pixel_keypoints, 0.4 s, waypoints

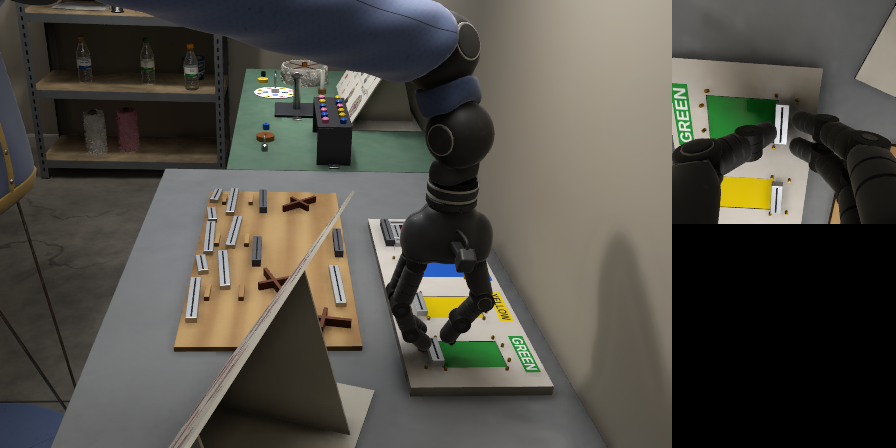R 128 136 901, -4 90 43, -100 -1 -9, 14, tips 0 -19 177, 15 17 178, -15 17 178. Base. Camera 561, 4 -90 -43

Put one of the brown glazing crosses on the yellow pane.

R523485564534606558500601564t500493500i500507500m500507500 B500500500
